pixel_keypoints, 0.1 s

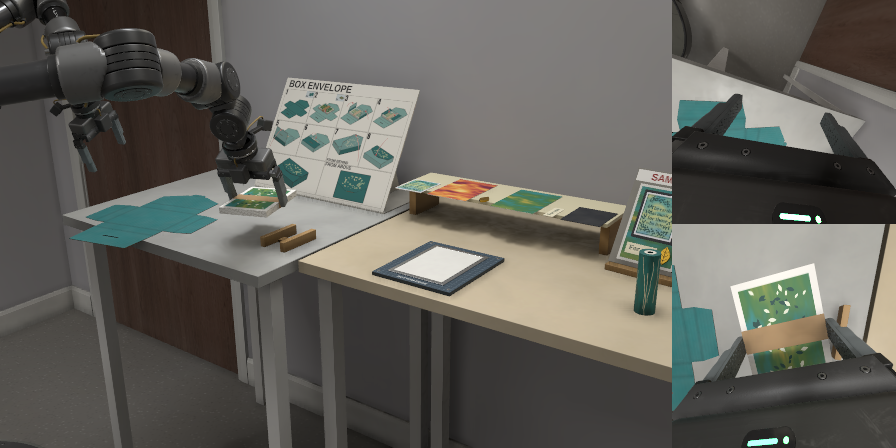R -165 -55 1667, 18 72 67, 93 9 -35, 107. L -574 -178 1972, 17 76 63, 41 -63 65, 110. Base. Camera 576, -3 -94 -33

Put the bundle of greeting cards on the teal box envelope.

R396394511382457506434459519 L254332500 B500500500
